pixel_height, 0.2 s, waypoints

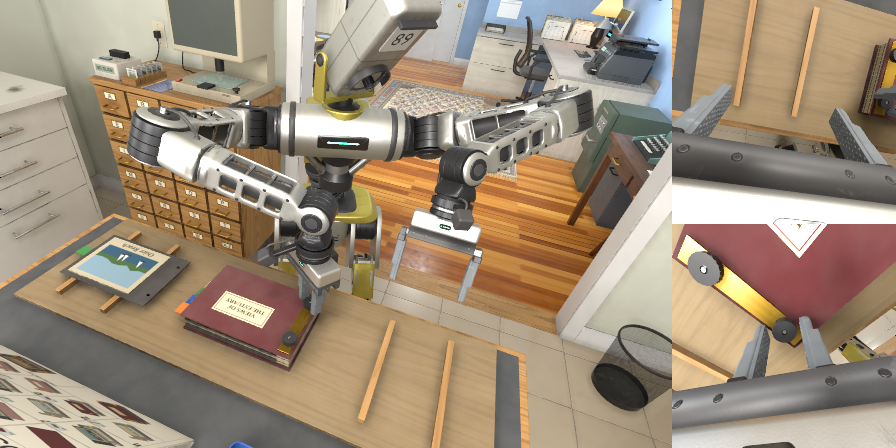R 0 556 499, 0 100 -1, -56 0 83, 35. L 203 458 468, -15 90 -40, -93 0 36, 110. Base. Camera 626, 5 59 80, 100 -9 0

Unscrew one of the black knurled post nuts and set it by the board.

R309299070500558500500 L426282169 B500500500
